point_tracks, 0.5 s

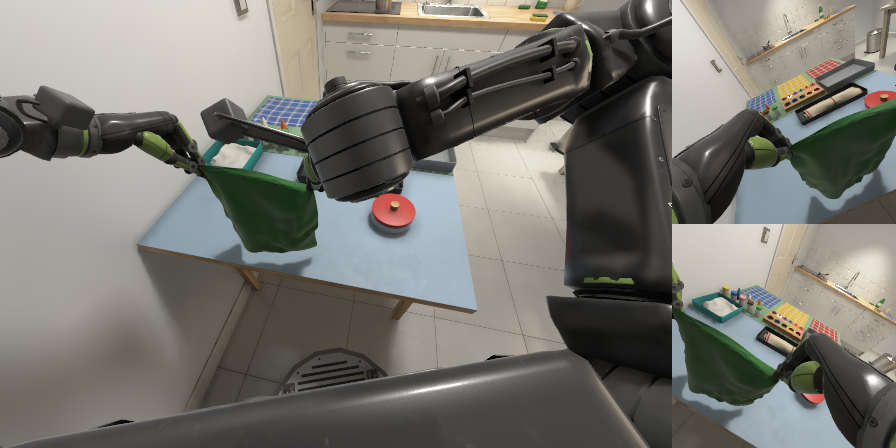R -36 -64 376, -24 44 87, 10 -88 47, 0, tips 12 51 122, 22 45 124, 3 51 127, -12 47 122, -27 49 110. L -245 -99 399, 29 47 83, -20 88 -42, 0, tips 15 -44 125, 22 -51 126, 6 -48 125, -13 -46 122, -28 -49 109. Base. Camera 517, 0 -61 -79
0: (329.2, 126.7, 0.272)
1: (312.9, 189.4, 0.371)
2: (314.5, 179.9, 0.380)
3: (0.012, 0.051, 0.122)
4: (0.022, 0.045, 0.124)
5: (0.003, 0.051, 0.127)
6: (-0.012, 0.047, 0.122)
7: (-0.027, 0.049, 0.110)
10: (124.7, 106.7, 0.299)
11: (194.7, 171.7, 0.395)
12: (199.8, 163.0, 0.403)
13: (0.015, -0.044, 0.125)
14: (0.022, -0.051, 0.126)
15: (0.006, -0.048, 0.125)
16: (-0.013, -0.046, 0.122)
17: (-0.028, -0.049, 0.109)
base: (0.000, 0.000, 0.000)

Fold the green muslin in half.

0: (329.7, 133.9, 0.285)
1: (313.8, 192.6, 0.384)
2: (315.4, 183.3, 0.394)
3: (0.020, 0.084, 0.101)
4: (0.018, 0.025, 0.113)
5: (0.005, 0.035, 0.119)
7: (-0.028, 0.050, 0.110)
10: (134.3, 114.1, 0.312)
11: (199.8, 175.3, 0.408)
12: (204.7, 166.8, 0.416)
13: (0.021, -0.085, 0.102)
14: (0.018, -0.027, 0.113)
15: (0.005, -0.037, 0.119)
